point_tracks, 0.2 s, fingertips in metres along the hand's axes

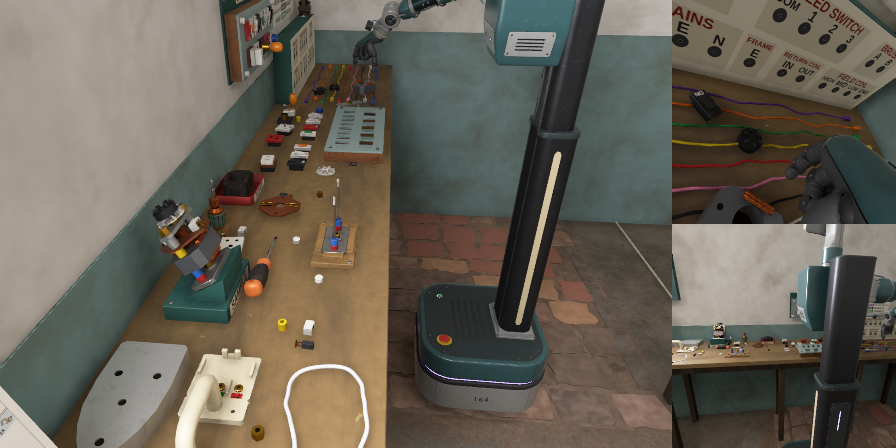R 111 -606 1952, 0 86 51, -73 -35 59, 52, tips 15 1 124, 15 92 125, 7 44 74, -10 40 66, -22 39 60. Base. Camera 1375, 0 -86 -51
0: (365.0, 32.9, 1.891)
1: (371.1, 67.3, 1.931)
2: (356.9, 64.2, 1.973)
3 thumb: (0.015, 0.001, 0.124)
4 index: (0.015, 0.092, 0.125)
5 middle: (0.007, 0.044, 0.074)
6 ring: (-0.010, 0.040, 0.066)
7 little: (-0.022, 0.039, 0.060)
base: (0.000, 0.000, 0.000)

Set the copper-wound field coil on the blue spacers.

0: (364.9, 35.4, 1.896)
1: (371.0, 69.7, 1.935)
2: (356.8, 66.5, 1.978)
3 thumb: (0.015, 0.002, 0.124)
4 index: (0.015, 0.093, 0.125)
7 little: (-0.021, 0.039, 0.060)
